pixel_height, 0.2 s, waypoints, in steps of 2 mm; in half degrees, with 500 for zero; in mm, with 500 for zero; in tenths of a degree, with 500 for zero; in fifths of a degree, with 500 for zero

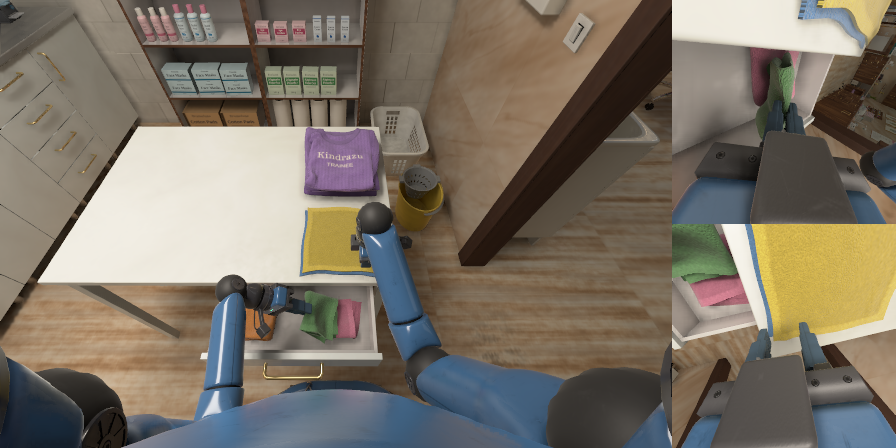R 84 712 388, 1 99 14, -1 -14 99, 42. L -87 807 265, 76 65 0, 65 -76 0, 9. Base. Head 0 55. Camera 1598, 0 82 57, 100 0 0

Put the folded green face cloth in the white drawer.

R364255442 L301309392500500502496 B500500500 E497500
